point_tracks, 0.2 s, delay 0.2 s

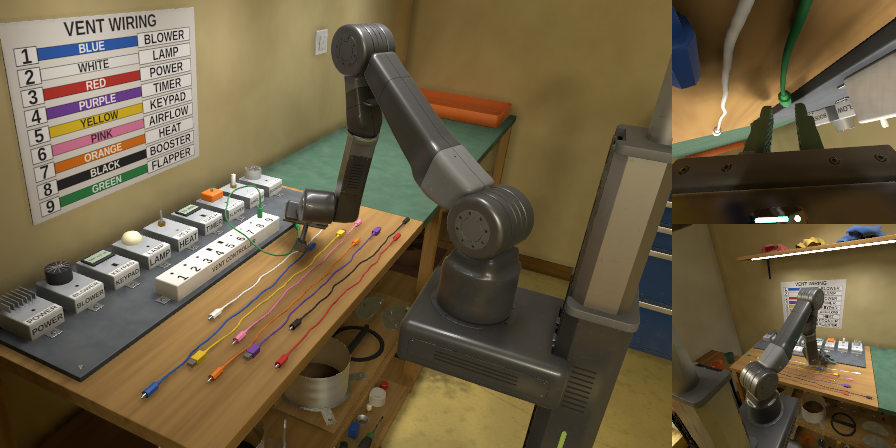R -94 -8 1539, -22 15 97, -96 -22 -18, 23. Base. Camera 695, 7 -90 -43
0: (307.4, 212.6, 1.423)
1: (307.6, 221.7, 1.543)
2: (291.8, 218.1, 1.535)
base: (0.000, 0.000, 0.000)

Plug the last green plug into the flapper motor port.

0: (309.8, 214.4, 1.426)
1: (309.7, 223.3, 1.546)
2: (294.0, 219.8, 1.538)
